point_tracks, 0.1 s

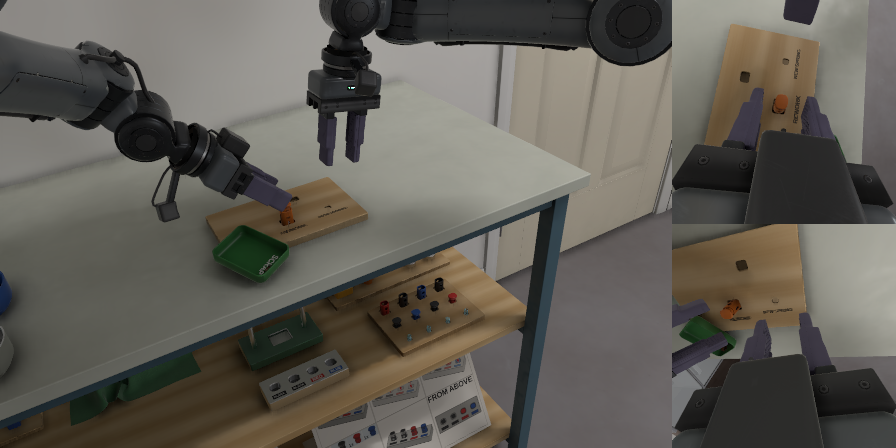R 5 -106 844, -6 87 49, 89 -17 42, 34. L -92 -47 822, 70 35 63, 45 46 -76, 44. Base. Camera 478, -9 -83 -55
0: (344.3, 72.8, 0.786)
1: (322.5, 154.8, 0.833)
2: (354.2, 150.6, 0.855)
10: (203.3, 155.8, 0.747)
11: (280.6, 200.4, 0.797)
12: (264.6, 182.0, 0.846)
base: (0.000, 0.000, 0.000)

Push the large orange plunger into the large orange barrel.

0: (343.8, 72.8, 0.785)
1: (322.0, 154.9, 0.832)
2: (353.7, 150.7, 0.855)
10: (174.3, 133.4, 0.715)
11: (251.3, 188.6, 0.768)
12: (236.4, 170.1, 0.817)
